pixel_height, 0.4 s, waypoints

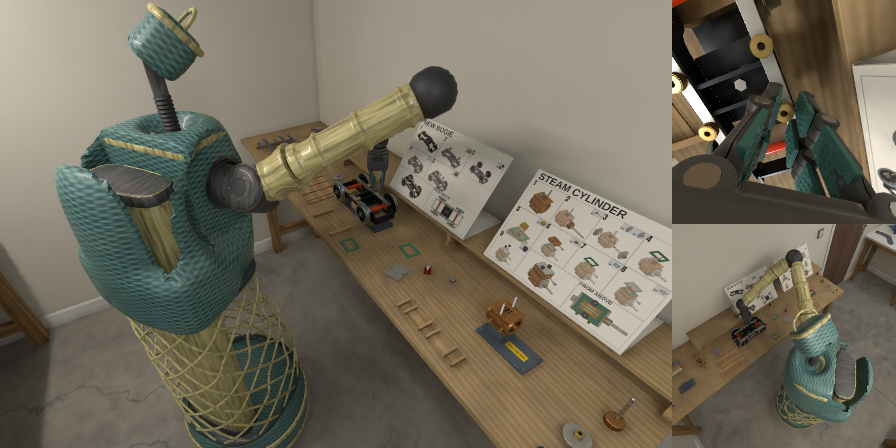R 140 757 1262, 1 100 -1, 99 -1 -14, 15. Base. Camera 883, -2 60 80, 100 4 0

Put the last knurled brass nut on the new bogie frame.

R376186124500500500485 B500500500
